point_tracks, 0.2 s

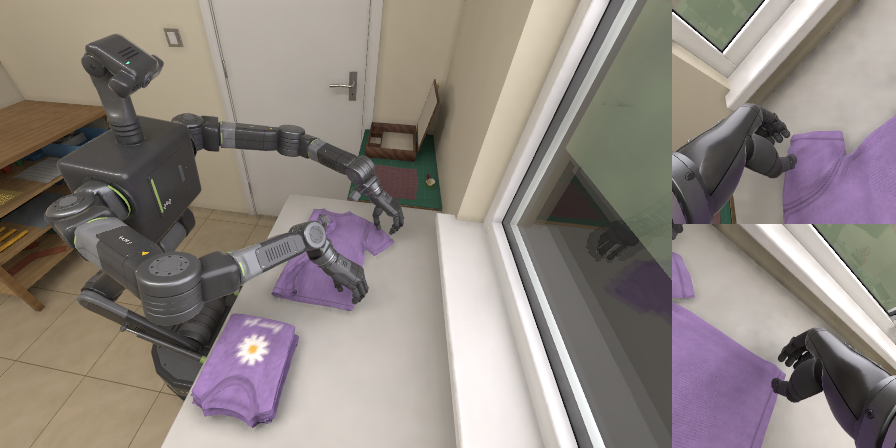R 34 182 845, -1 75 66, 98 15 -16, 28, tips 15 25 124, 21 68 125, 4 68 125, -13 69 122, -28 71 109. L 168 16 1032, 1 76 66, -92 -25 30, 28, tips 15 -25 124, 21 -68 125, 4 -68 125, -12 -69 121, -27 -71 109. Base. Camera 749, 1 -75 -66
0: (349.0, 259.5, 0.766)
1: (338.9, 287.0, 0.849)
2: (355.8, 290.1, 0.842)
3: (0.015, 0.025, 0.124)
4: (0.021, 0.068, 0.125)
5: (0.004, 0.068, 0.125)
6: (-0.013, 0.069, 0.122)
7: (-0.028, 0.071, 0.109)
10: (388.3, 199.1, 0.953)
11: (377.6, 225.8, 1.039)
12: (391.3, 229.4, 1.025)
13: (0.015, -0.025, 0.124)
14: (0.021, -0.068, 0.125)
15: (0.004, -0.068, 0.125)
16: (-0.012, -0.069, 0.121)
17: (-0.027, -0.071, 0.109)
base: (0.000, 0.000, 0.000)

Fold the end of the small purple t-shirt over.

0: (348.4, 263.0, 0.771)
1: (338.5, 290.0, 0.854)
2: (355.2, 293.1, 0.847)
7: (-0.027, 0.071, 0.109)
10: (388.5, 201.7, 0.960)
11: (377.9, 228.2, 1.045)
12: (391.7, 231.6, 1.031)
13: (0.015, -0.026, 0.125)
14: (0.021, -0.068, 0.126)
base: (0.000, 0.000, 0.001)
